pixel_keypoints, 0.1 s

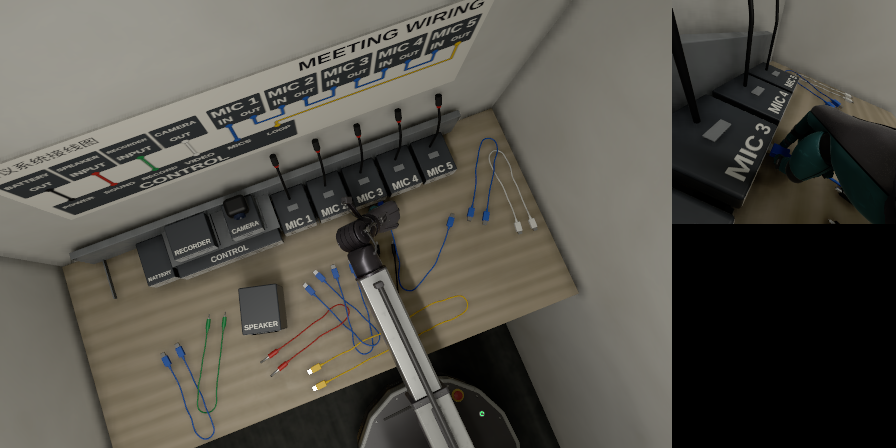R 129 -48 1404, -8 -14 99, 95 -32 3, 0, tips 14 42 122, 15 67 123, 6 35 79, -8 28 70, -16 29 62. Base. Camera 1404, 0 -18 -98

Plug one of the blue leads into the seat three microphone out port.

R549479501539474501545470501t506530483i506468489m500499500r500500497l501500502
